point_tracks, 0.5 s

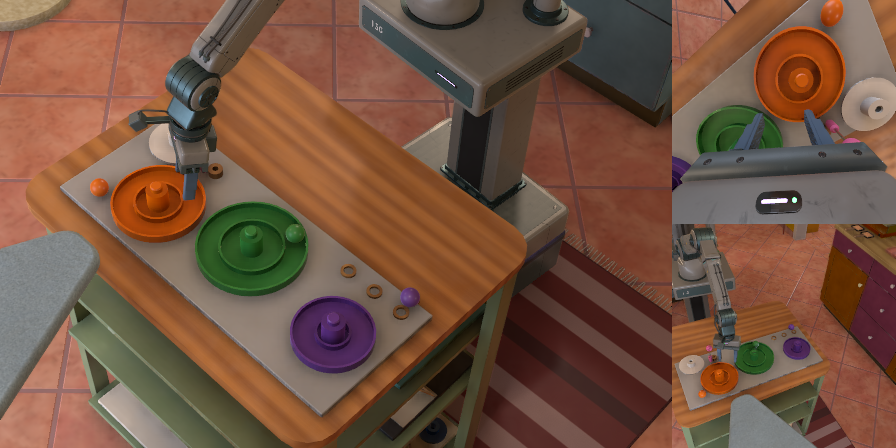R -263 -78 1954, -16 65 74, -28 -75 60, 57. Camera 1577, 3 -63 -77
0: (188.5, 129.0, 1.865)
1: (188.8, 194.6, 1.931)
2: (180.2, 162.5, 1.977)

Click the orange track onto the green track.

0: (158.4, 126.4, 1.886)
1: (159.4, 191.4, 1.951)
2: (151.6, 159.7, 1.998)
